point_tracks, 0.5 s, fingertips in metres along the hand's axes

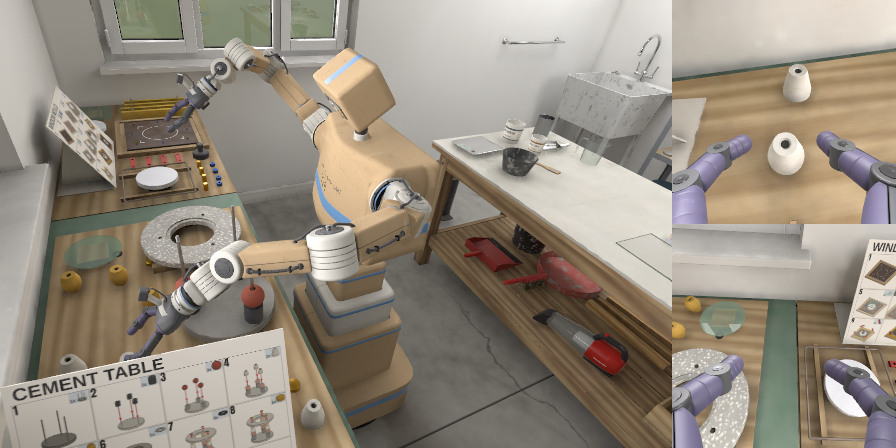R -524 -319 1268, -75 66 8, -42 -56 71, 70, tips 0 -43 146, 0 43 146. L -438 256 861, -78 60 15, -30 -58 76, 56, tips 0 37 146, 0 -36 146. Base. Camera 1634, 8 -81 -59
0: (196.3, 95.9, 1.258)
1: (170.9, 127.6, 1.236)
2: (167.3, 116.6, 1.300)
3 thumb: (0.000, -0.043, 0.146)
4 index: (0.000, 0.043, 0.146)
10: (171.2, 310.4, 0.843)
11: (132.4, 328.6, 0.890)
12: (129.4, 357.0, 0.832)
13 thumb: (0.000, 0.037, 0.146)
14 index: (0.000, -0.036, 0.146)
base: (0.000, 0.000, 0.000)

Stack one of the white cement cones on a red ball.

0: (196.4, 96.1, 1.257)
1: (171.0, 127.8, 1.235)
2: (167.3, 116.8, 1.299)
3 thumb: (0.000, -0.044, 0.146)
10: (171.2, 315.4, 0.851)
11: (132.7, 333.0, 0.898)
12: (129.7, 361.6, 0.841)
13 thumb: (0.000, 0.036, 0.147)
